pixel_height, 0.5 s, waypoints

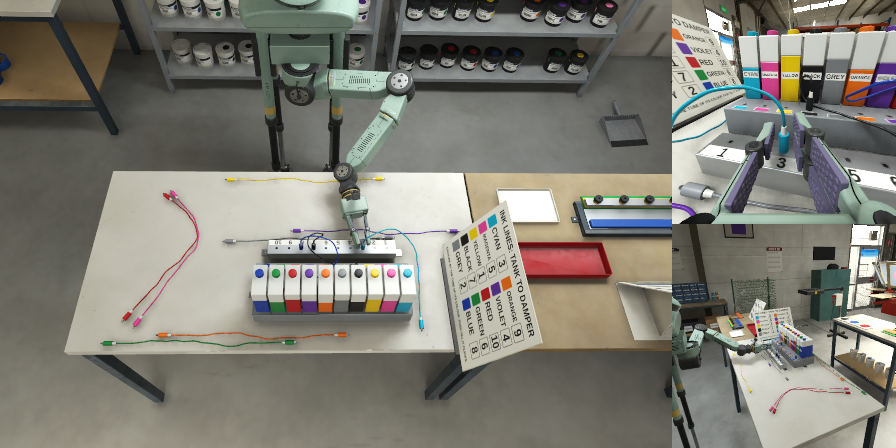R 124 1366 745, 22 11 -97, -98 -1 -22, 23. Base. Camera 1434, 2 86 51, 100 -3 0

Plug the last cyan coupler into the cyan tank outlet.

R361231076500498514501 B500501500
